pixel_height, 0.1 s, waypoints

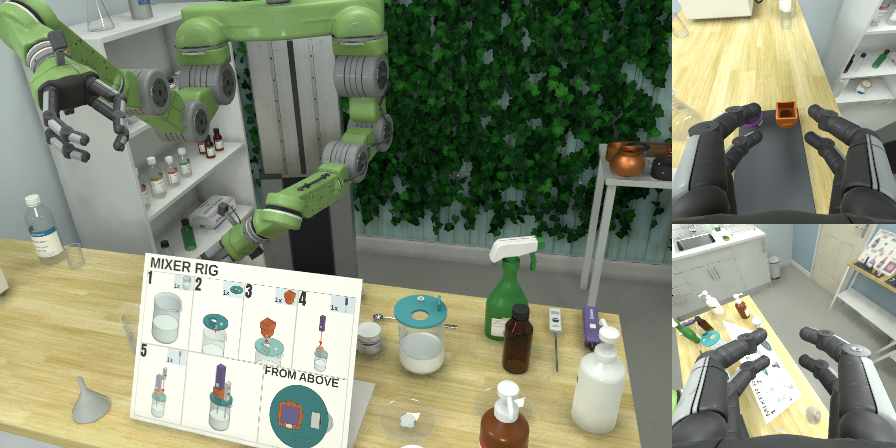R -358 251 773, 54 57 -62, -75 0 -66, 35, tips 18 -26 147, 18 25 147, -18 26 147, -18 -26 147. L -330 661 1105, -74 60 31, 41 4 91, 52, tips 18 34 147, 18 -34 147, -18 -34 147, -18 34 147. Base. Camera 769, -3 47 88, 100 7 0

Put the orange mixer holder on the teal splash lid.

R099139518500501500499t500500500i500500500m500500500r500500500 L209256108505494501501t500501500i500500501m500499500r500500500 B500500500
